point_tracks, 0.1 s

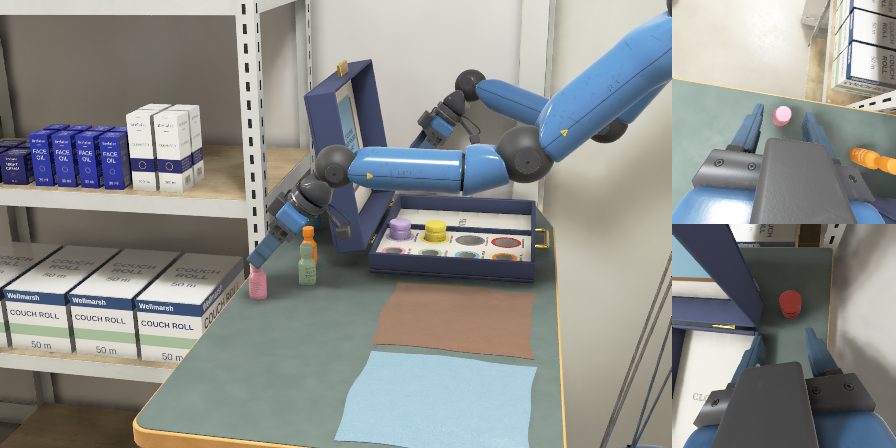R 184 -156 2071, -60 76 25, -4 -33 94, 58. L -135 53 1572, -61 68 40, 23 -33 92, 57. Base. Camera 661, -2 -94 -33
0: (442.4, 119.2, 2.042)
1: (413.0, 162.8, 2.035)
2: (409.1, 154.3, 2.108)
10: (300.2, 206.5, 1.524)
11: (267.4, 244.4, 1.607)
12: (254.6, 259.5, 1.537)
base: (0.000, 0.000, 0.000)

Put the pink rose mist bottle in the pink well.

0: (442.4, 119.2, 2.042)
1: (413.0, 162.8, 2.035)
2: (409.2, 154.3, 2.108)
10: (295.9, 211.1, 1.529)
11: (263.4, 248.7, 1.612)
12: (250.5, 263.9, 1.542)
